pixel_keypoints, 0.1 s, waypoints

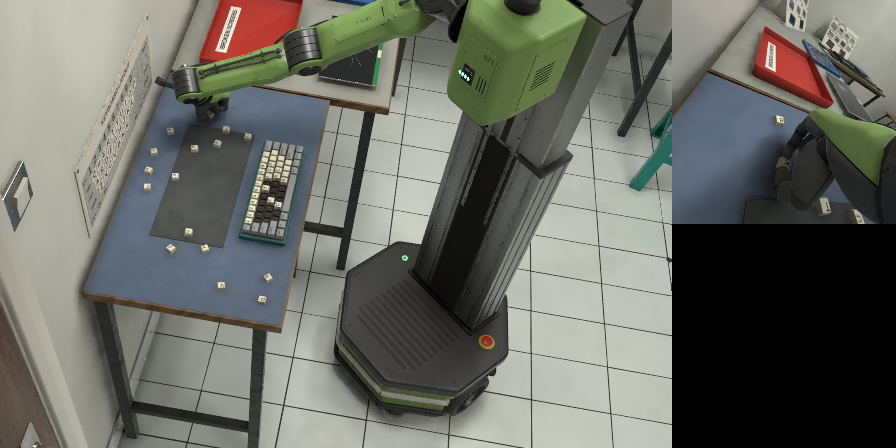R -321 -275 2098, -11 60 79, 50 -65 57, 4, tips 18 32 107, 18 60 109, 7 43 67, -10 40 59. Base. Camera 1517, 10 -61 -79

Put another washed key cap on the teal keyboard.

R373279494372334495376329493t500503497i501495497m500500498r500500499 B500500500
